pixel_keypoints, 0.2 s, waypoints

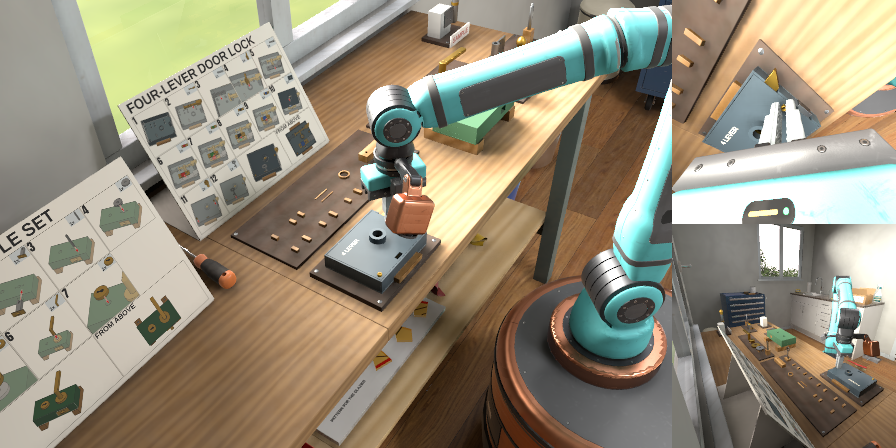R 109 -13 1274, 6 75 65, 95 -25 21, 8. Camera 1737, -5 -75 -65

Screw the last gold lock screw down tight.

R556412500551488504561490496
